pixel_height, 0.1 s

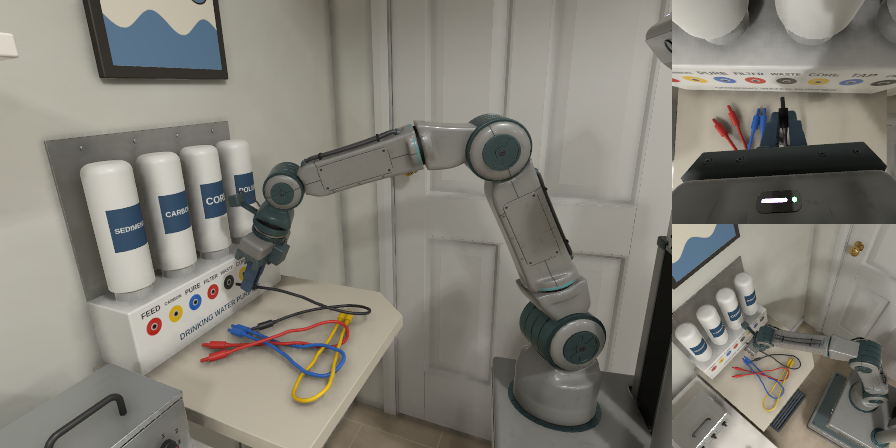R -193 339 741, -43 89 17, 37 0 93, 12. Base. Camera 424, -2 29 96, 100 6 0

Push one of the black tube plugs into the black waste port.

R245281084500509500488 B500500500
